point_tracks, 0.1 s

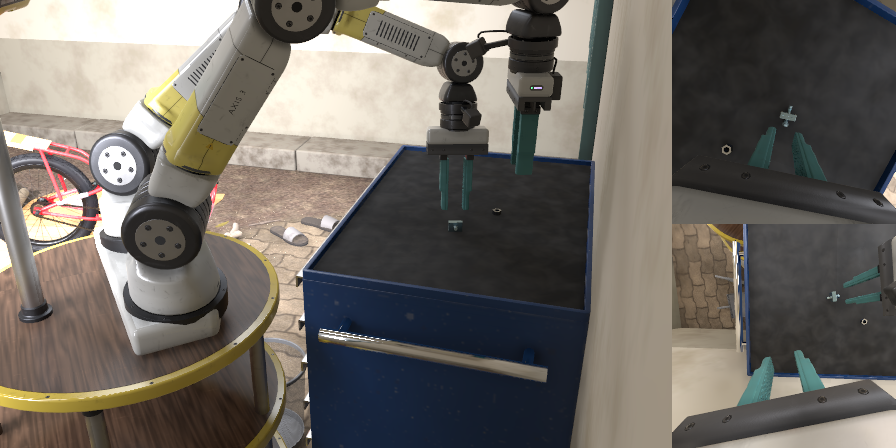R 288 -97 1060, 3 90 43, 8 -43 90, 34. L 227 -41 1303, 2 96 27, -100 -1 8, 28. Camera 568, -3 -90 -43
0: (527.8, 83.9, 1.009)
1: (523.6, 166.6, 1.036)
2: (517.7, 154.6, 1.084)
10: (455.9, 139.1, 1.270)
11: (441.3, 201.6, 1.305)
12: (466.7, 201.7, 1.301)

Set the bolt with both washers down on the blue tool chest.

0: (527.7, 83.8, 1.009)
1: (523.6, 166.5, 1.036)
2: (517.7, 154.5, 1.085)
10: (456.8, 116.1, 1.269)
11: (436.2, 179.2, 1.305)
12: (473.0, 179.4, 1.299)
